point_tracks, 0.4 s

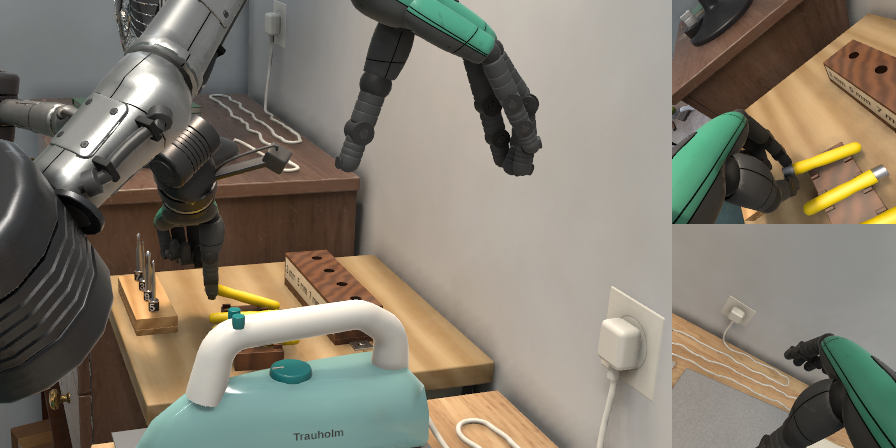R 67 -50 726, -4 95 30, 97 -3 22, 96, tips 15 -12 123, 21 106 124, 4 106 125, -13 107 122, -28 104 102. L -153 73 1242, 8 94 32, 21 30 -93, 2, tips 15 -35 124, 16 -60 125, 6 -44 73, -10 -40 65, -22 -39 59. Base. Camera 1311, 4 -95 -30
0: (441.1, -19.6, 0.690)
1: (349.7, 154.3, 0.713)
2: (505.4, 152.0, 0.739)
3: (0.015, -0.012, 0.123)
4: (0.021, 0.106, 0.124)
5: (0.004, 0.106, 0.125)
6: (-0.013, 0.107, 0.122)
7: (-0.028, 0.104, 0.102)
10: (197.5, 188.8, 1.204)
11: (210.5, 286.2, 1.232)
12: (208.8, 279.7, 1.253)
13: (0.015, -0.035, 0.124)
14: (0.016, -0.060, 0.125)
15: (0.006, -0.044, 0.073)
16: (-0.010, -0.040, 0.065)
17: (-0.022, -0.039, 0.059)
base: (0.000, 0.000, 0.000)

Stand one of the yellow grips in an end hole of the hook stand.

0: (440.6, -19.9, 0.690)
1: (349.4, 154.1, 0.713)
2: (505.0, 151.8, 0.739)
10: (198.0, 128.8, 1.181)
11: (211.1, 229.1, 1.210)
12: (209.5, 224.0, 1.229)
13: (0.015, -0.036, 0.124)
14: (0.016, -0.059, 0.125)
17: (-0.021, -0.039, 0.059)
base: (0.000, 0.000, -0.001)
